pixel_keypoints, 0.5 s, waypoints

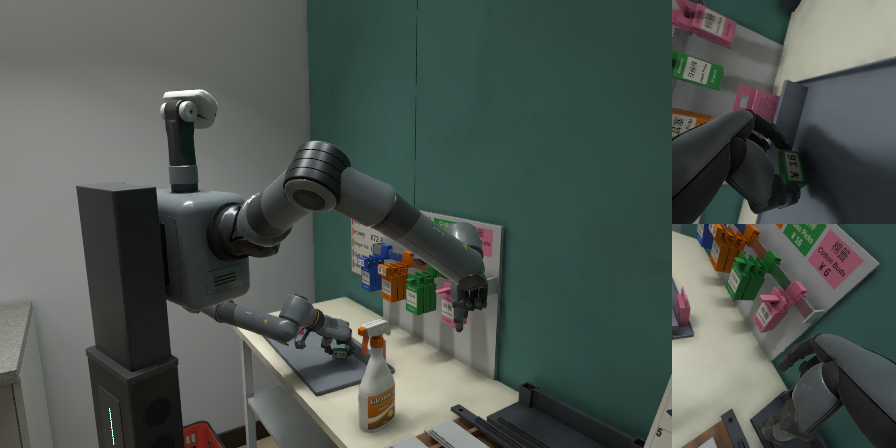R 289 212 1037, 1 98 18, 52 -16 84, 43, tips 16 6 124, 27 86 125, 6 44 74, -13 40 67. L 12 378 1376, 9 75 65, -99 12 0, 22, tips 15 -19 123, 26 -72 125, 6 -44 69, -13 -40 61. Base. Camera 667, -2 -98 -18

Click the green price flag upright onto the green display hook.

R628562500622647497630631502t500500500i500500500m500500500r500500499 L512600479516642479525641473t506473493i498527491m500499495r500499497 B500500500
